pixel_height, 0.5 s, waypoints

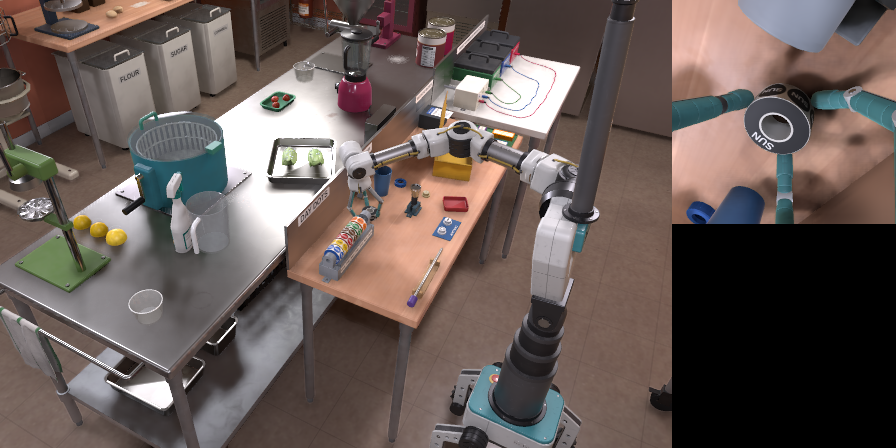R 133 1295 1683, 24 96 15, -86 14 49, 60, tips 0 -37 200, 29 17 199, -33 20 200. Base. Camera 1318, 1 63 78, 100 -1 0

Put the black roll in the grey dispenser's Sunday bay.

R367212023500500500482t500503499i492495499m504497499 B500500500
